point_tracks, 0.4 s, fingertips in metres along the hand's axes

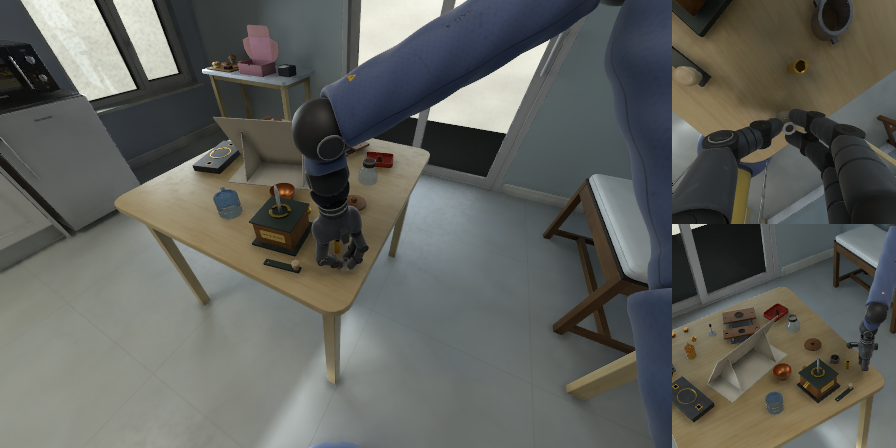R 19 93 643, 13 69 71, 91 -37 19, 5, tips 0 -13 175, 15 15 178, -15 13 178. Base. Camera 554, 0 -74 -68
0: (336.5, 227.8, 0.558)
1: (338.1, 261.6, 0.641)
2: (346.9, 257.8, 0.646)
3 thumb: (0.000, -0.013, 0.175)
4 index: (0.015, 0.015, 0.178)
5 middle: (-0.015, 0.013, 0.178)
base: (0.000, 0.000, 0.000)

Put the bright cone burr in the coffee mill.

0: (336.5, 222.8, 0.548)
1: (339.0, 257.5, 0.632)
2: (346.2, 254.4, 0.635)
3 thumb: (0.000, 0.005, 0.167)
4 index: (0.015, -0.002, 0.171)
5 middle: (-0.015, -0.003, 0.171)
